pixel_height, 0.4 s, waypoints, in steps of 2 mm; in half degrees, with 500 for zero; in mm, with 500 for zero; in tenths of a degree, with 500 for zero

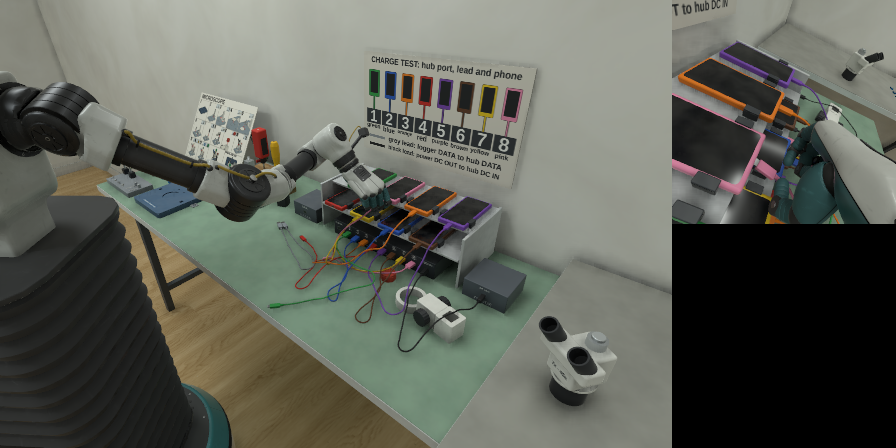R 91 549 972, 18 97 17, 69 0 -72, 7, tips 17 31 106, 18 63 108, 6 43 74, -10 39 65, -21 39 59. Base. Camera 1442, -2 52 85, 100 4 0

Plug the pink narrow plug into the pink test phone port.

R374207444499504499501t500500500i500500500m500500501r500501501l500500500
